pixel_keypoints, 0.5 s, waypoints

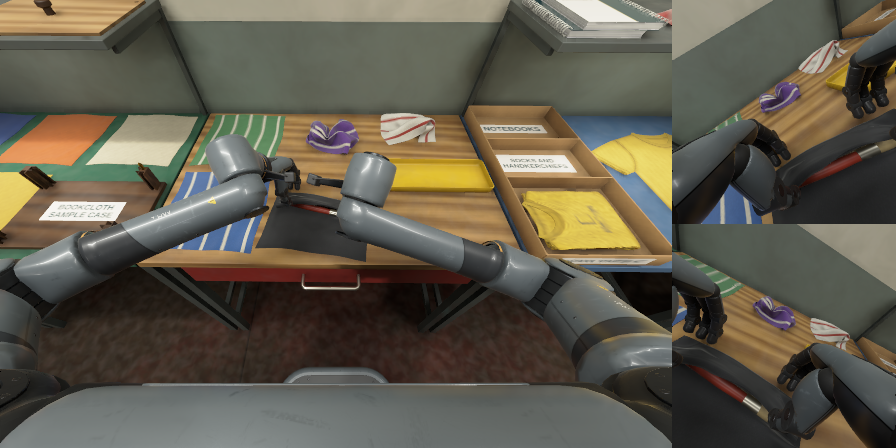R 32 -54 618, -14 54 83, 23 -80 56, 35, tips 17 22 123, 26 73 125, 6 73 124, -15 73 121. L -113 -78 638, 14 58 80, -15 81 -56, 36, tips 17 -21 123, 26 -73 125, 6 -75 124, -15 -74 121. Base. Head 0 55. Camera 1304, 0 -57 -82

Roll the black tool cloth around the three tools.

R520418527508481526511460519t500500501i500499501m500498500r500499500 L441403517455468518460446511t500499500i500501500m500502500r500502500 B500500500
